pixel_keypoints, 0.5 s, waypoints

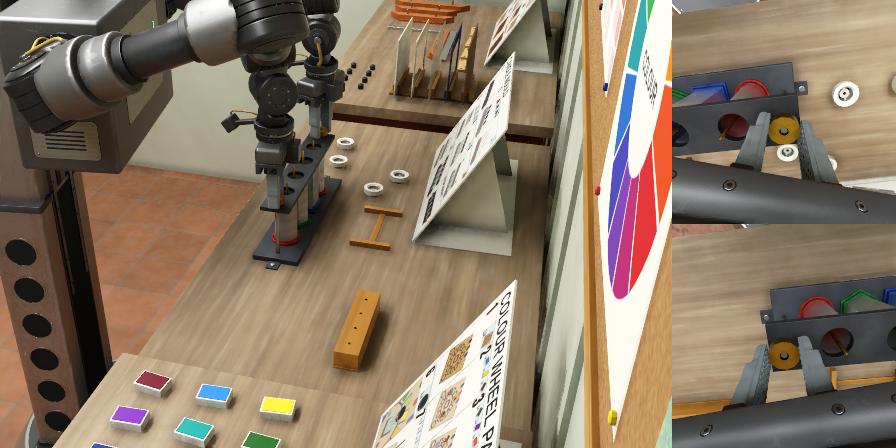R -109 -50 1473, -2 85 52, 13 -52 85, 29. L -32 -202 1725, -2 86 52, 57 -42 71, 29. Base. Camera 860, 2 -85 -52

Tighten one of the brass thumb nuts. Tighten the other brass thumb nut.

R438369499434459512445456487 L484278500489358489479357511 B500500500
